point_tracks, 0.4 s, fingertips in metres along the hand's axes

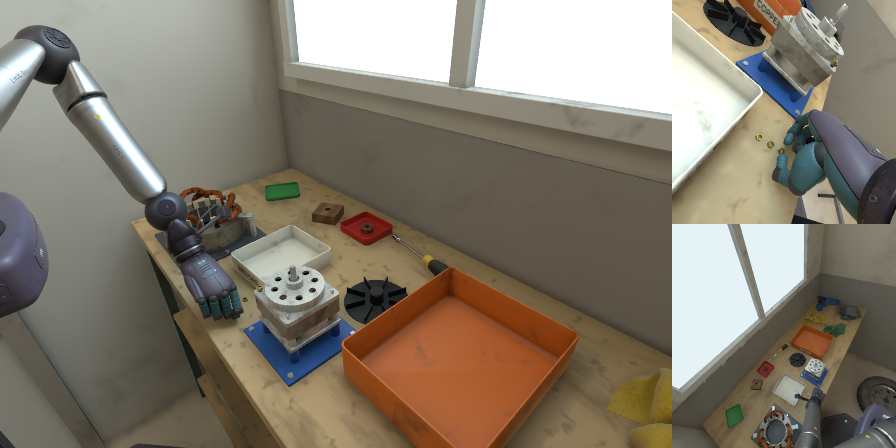R -222 183 772, 5 86 51, 73 32 -61, 7, tips 18 31 106, 18 63 108, 6 44 74, -10 40 66, -21 39 60. Base. Camera 1360, -5 -86 -51
0: (213.6, 265.7, 0.711)
1: (222.7, 309.7, 0.780)
2: (230.0, 315.8, 0.764)
3 thumb: (0.018, 0.031, 0.106)
4 index: (0.018, 0.063, 0.108)
5 middle: (0.006, 0.044, 0.074)
6 ring: (-0.010, 0.040, 0.066)
7 little: (-0.021, 0.039, 0.060)
base: (0.000, 0.000, 0.000)

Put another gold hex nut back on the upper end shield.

0: (214.6, 267.2, 0.713)
1: (223.5, 310.9, 0.782)
2: (230.8, 317.0, 0.766)
4 index: (0.018, 0.063, 0.107)
7 little: (-0.021, 0.039, 0.059)
